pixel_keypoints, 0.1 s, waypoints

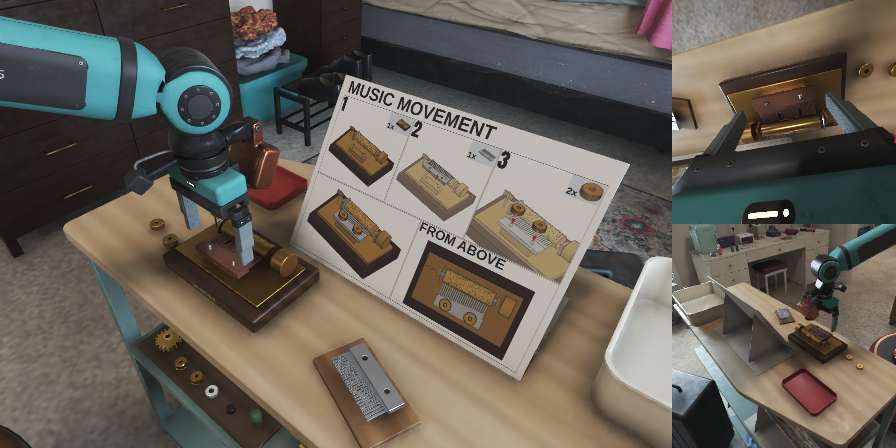R -173 20 686, -1 78 63, -77 -41 49, 110. Camera 1304, 1 -78 -62

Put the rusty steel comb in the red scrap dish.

R371428515
